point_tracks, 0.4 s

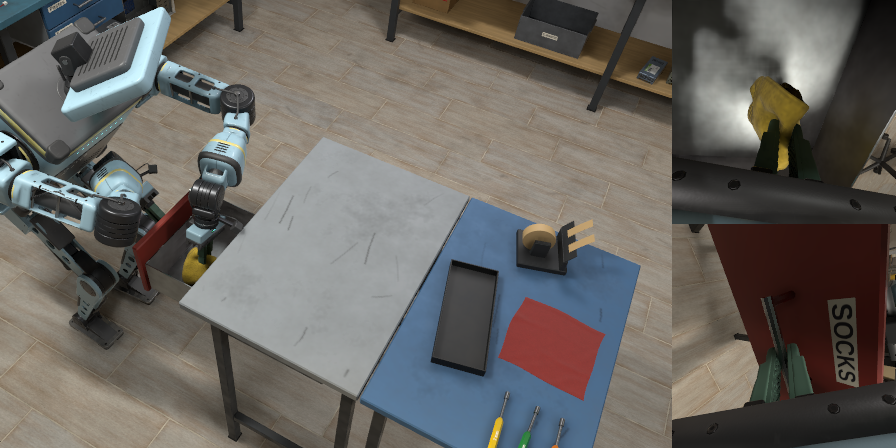R -483 -3 1764, 64 72 26, 60 -26 -75, 10. L -356 91 1699, -16 79 60, -44 49 -76, 11. Base. Camera 2061, 6 -66 -75
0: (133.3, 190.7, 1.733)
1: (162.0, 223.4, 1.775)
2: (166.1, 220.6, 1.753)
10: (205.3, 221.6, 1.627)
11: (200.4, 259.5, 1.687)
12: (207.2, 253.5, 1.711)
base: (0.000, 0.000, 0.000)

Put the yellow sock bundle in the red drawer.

0: (132.2, 190.2, 1.734)
1: (161.4, 222.5, 1.774)
2: (164.3, 220.6, 1.759)
10: (218.7, 217.4, 1.689)
11: (209.9, 256.5, 1.733)
12: (215.3, 252.8, 1.755)
